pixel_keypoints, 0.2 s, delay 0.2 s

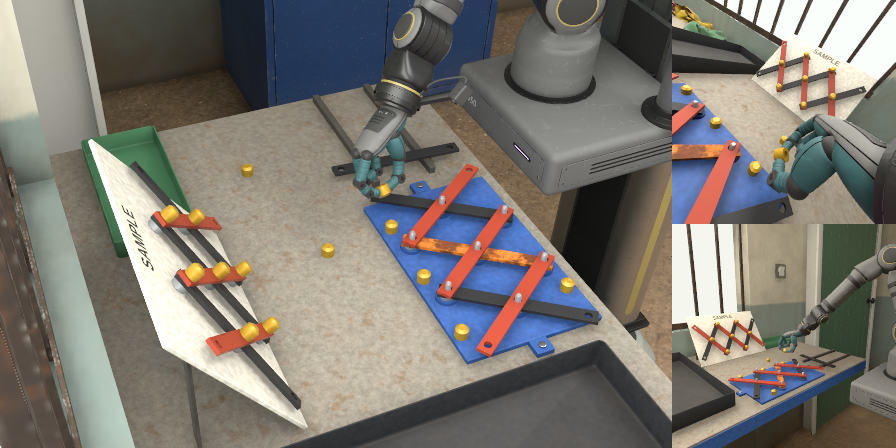R 61 -38 1211, 12 92 38, -79 32 -52, 5, tips 15 26 90, 15 50 92, 5 38 53. Base. Camera 830, 2 -75 -66

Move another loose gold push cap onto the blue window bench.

R455320534484447501471452506t501509496i502491495m500500501 B500500500
